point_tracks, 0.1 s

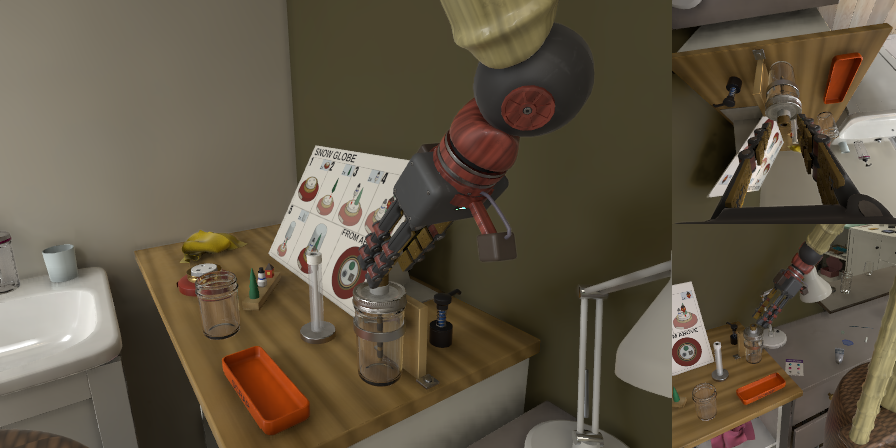R 70 47 544, -28 56 78, -90 14 -42, 42. Camera 382, -3 -96 -28
0: (434.6, 203.6, 0.451)
1: (411.2, 256.0, 0.558)
2: (369.2, 264.9, 0.531)

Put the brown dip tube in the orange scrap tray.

0: (426.9, 214.0, 0.465)
1: (403.7, 263.5, 0.571)
2: (366.5, 271.6, 0.547)
